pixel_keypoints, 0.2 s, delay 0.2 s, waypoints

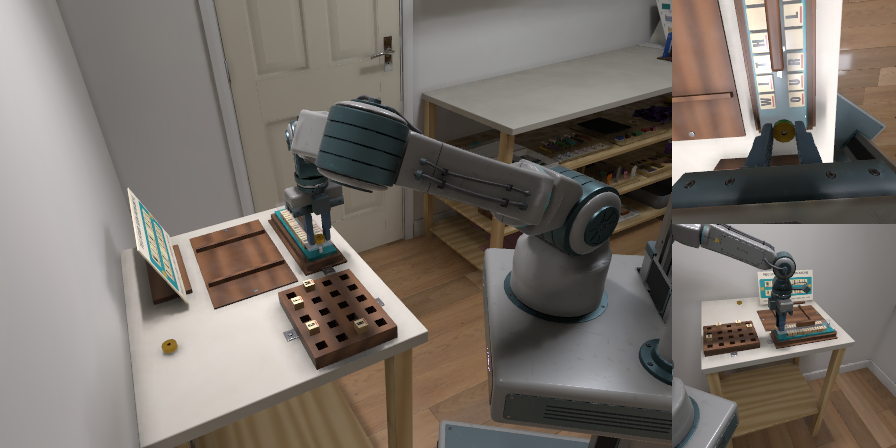R -37 26 1030, 8 85 51, 91 -28 32, 26. Base. Camera 615, -8 -86 -51

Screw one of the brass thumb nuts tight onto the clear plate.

R476443501470522500495512502 B500500500
